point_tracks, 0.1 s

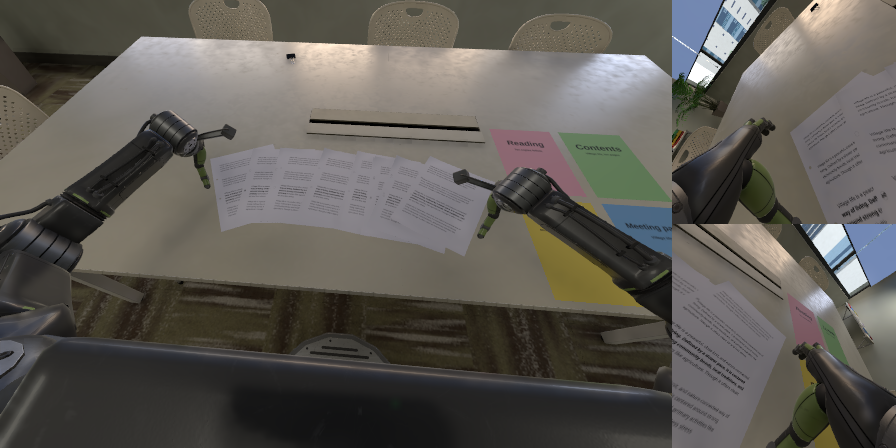R 395 -25 637, 14 58 80, 56 -71 42, 96, tips 15 -37 106, 21 130 107, 4 130 108, -13 131 105, -31 125 83. L -375 -160 708, -14 55 82, 38 80 -47, 96, tips 15 36 106, 21 -130 107, 4 -131 108, -13 -131 104, -30 -124 85. Base. Head 5 58. Camera 1326, 0 -53 -85
0: (508.5, 179.7, 0.540)
1: (481.5, 229.7, 0.612)
2: (495.4, 198.1, 0.661)
3: (0.015, -0.037, 0.106)
4: (0.021, 0.130, 0.107)
5: (0.004, 0.130, 0.108)
6: (-0.013, 0.131, 0.105)
7: (-0.031, 0.125, 0.083)
10: (189.3, 130.8, 0.609)
11: (206.4, 181.5, 0.681)
12: (201.1, 153.4, 0.735)
13: (0.015, 0.036, 0.106)
14: (0.021, -0.130, 0.107)
15: (0.004, -0.131, 0.108)
16: (-0.013, -0.131, 0.104)
17: (-0.030, -0.124, 0.085)
base: (0.000, 0.000, 0.000)
head: (0.080, 1.005)

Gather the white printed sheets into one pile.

0: (502.3, 187.4, 0.560)
1: (476.9, 234.9, 0.632)
2: (490.8, 203.8, 0.680)
7: (-0.031, 0.125, 0.084)
10: (195.5, 140.9, 0.635)
11: (211.5, 188.7, 0.706)
12: (205.9, 161.0, 0.761)
15: (0.004, -0.130, 0.108)
16: (-0.013, -0.130, 0.105)
17: (-0.031, -0.125, 0.083)
head: (0.079, 1.003)
